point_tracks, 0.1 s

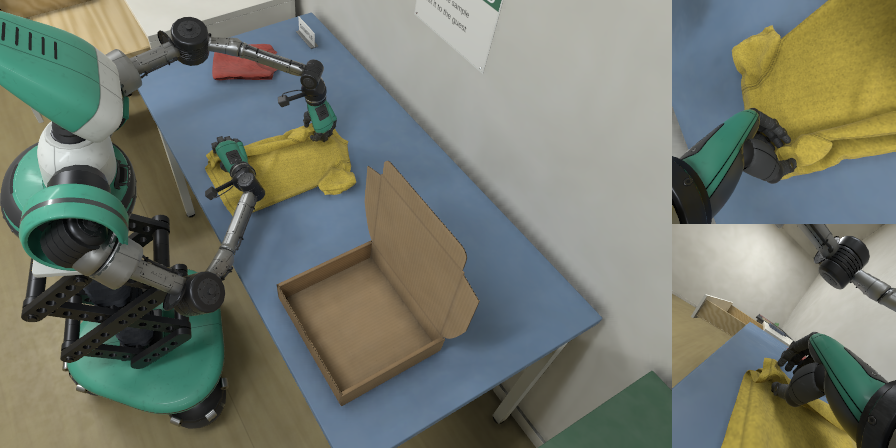R -336 -194 1597, -36 -3 93, -31 -94 -15, 26, tips 15 27 125, 21 68 126, 4 68 126, -13 66 122, -28 67 110. L -76 -282 1659, -30 12 95, -54 -84 -7, 24, tips 15 -27 124, 21 -66 126, 4 -66 125, -13 -66 122, -28 -69 110. Base. Camera 1194, 1 -60 -80
0: (226.6, 152.5, 1.485)
1: (222.0, 163.7, 1.601)
2: (216.6, 148.6, 1.594)
3: (0.015, 0.027, 0.125)
4: (0.021, 0.068, 0.126)
5: (0.004, 0.068, 0.126)
6: (-0.013, 0.066, 0.122)
7: (-0.028, 0.067, 0.110)
10: (320.5, 117.5, 1.545)
11: (305.7, 123.1, 1.657)
12: (313.7, 135.6, 1.660)
13: (0.015, -0.027, 0.124)
14: (0.021, -0.066, 0.126)
15: (0.004, -0.066, 0.125)
16: (-0.013, -0.066, 0.122)
17: (-0.028, -0.069, 0.110)
base: (0.000, 0.000, 0.000)

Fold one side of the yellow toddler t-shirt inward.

0: (226.1, 151.4, 1.483)
1: (221.8, 163.4, 1.599)
2: (215.8, 146.8, 1.591)
3: (0.015, 0.024, 0.125)
4: (0.021, 0.069, 0.126)
5: (0.004, 0.069, 0.126)
6: (-0.013, 0.070, 0.122)
7: (-0.028, 0.072, 0.110)
10: (320.4, 116.6, 1.544)
11: (305.0, 121.3, 1.656)
12: (314.3, 135.7, 1.659)
13: (0.015, -0.024, 0.124)
14: (0.021, -0.071, 0.126)
15: (0.004, -0.070, 0.125)
16: (-0.013, -0.069, 0.122)
17: (-0.028, -0.071, 0.109)
